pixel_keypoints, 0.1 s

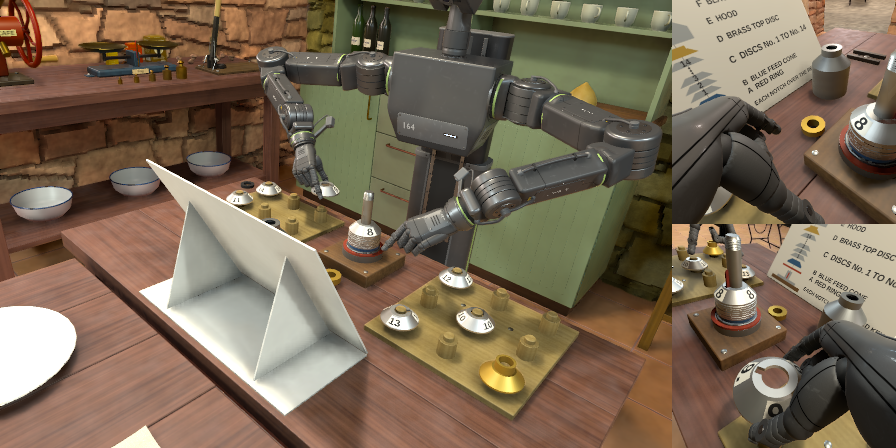R -32 -88 1242, 44 85 30, -22 42 -88, 44, tips 13 1 105, 13 79 106, 6 36 54, -8 34 49, -18 34 44. L 140 39 990, -27 52 81, 92 -11 38, 58, tips 12 9 104, 12 -87 104, 5 -36 62, -9 -34 54, -18 -33 48. Base. Camera 1346, 8 -89 -45

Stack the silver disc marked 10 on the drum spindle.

R470365452494424459494435468t501510500i500489502m500501499r500501498l500500500 L631512460616554466581566458t500500500i500500501m500500500r500500500l501500500 B500500500
